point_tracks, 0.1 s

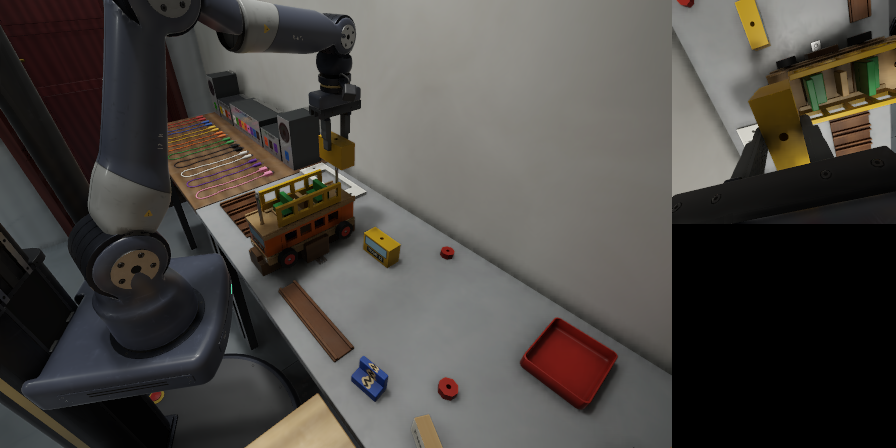R 0 -195 780, 2 79 62, -80 38 -46, 39. Base. Camera 594, -2 -79 -62
0: (334.0, 88.8, 0.706)
1: (344.9, 137.9, 0.794)
2: (324.9, 144.5, 0.766)
base: (0.000, 0.000, 0.000)

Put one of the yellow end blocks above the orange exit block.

0: (333.8, 90.1, 0.707)
1: (343.2, 139.6, 0.793)
2: (326.5, 145.2, 0.770)
